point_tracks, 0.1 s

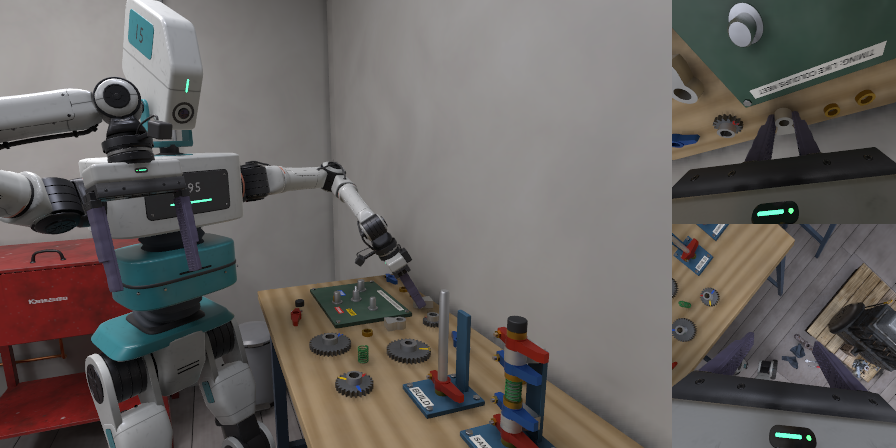R -269 73 635, 21 98 3, -67 17 -73, 110. L 241 223 1231, 52 83 20, -7 -19 98, 31. Base. Camera 491, -3 -98 -20
0: (138.6, 193.4, 0.631)
1: (195.5, 261.4, 0.682)
2: (111.0, 283.1, 0.588)
10: (397.3, 266.4, 1.207)
11: (415.4, 296.4, 1.256)
12: (420.1, 302.9, 1.206)
base: (0.000, 0.000, 0.000)

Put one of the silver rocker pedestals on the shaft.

0: (138.3, 193.3, 0.631)
1: (195.3, 261.3, 0.682)
2: (110.8, 283.1, 0.588)
10: (398.0, 257.8, 1.187)
11: (417.7, 290.3, 1.221)
12: (419.6, 292.8, 1.202)
